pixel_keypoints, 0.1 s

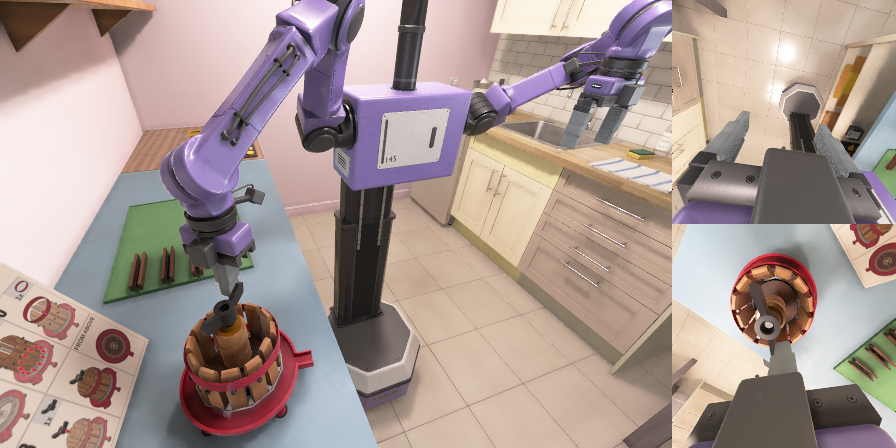R -180 104 510, -2 83 56, -95 -19 26, 0. L 538 -181 646, -2 83 56, -94 18 -29, 94. Base. Camera 1468, 2 -83 -56

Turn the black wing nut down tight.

R398529427418618442406616436 L779281499 B500500500
